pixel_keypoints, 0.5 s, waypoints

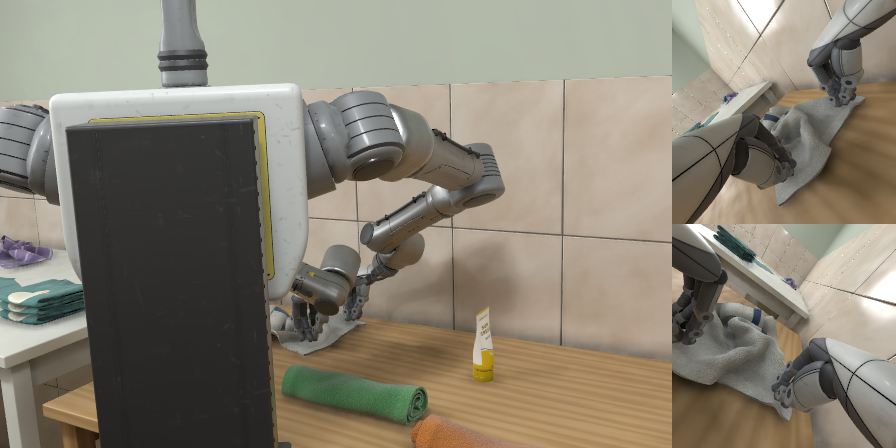R 42 218 1790, -9 95 30, -76 -26 59, 0, tips 19 51 133, 26 58 137, 6 44 131, -11 53 131. L -50 246 1660, -5 94 33, 56 30 -78, 0, tips 19 -50 133, 26 -58 137, 6 -47 132, -11 -55 131. Base. Camera 592, -5 -98 -19

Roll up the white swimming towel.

R520563499519635499512631499t500498500i498495498m501510505r500502500 L479590500t500502499i499505499m500493503r500500500 B500500500
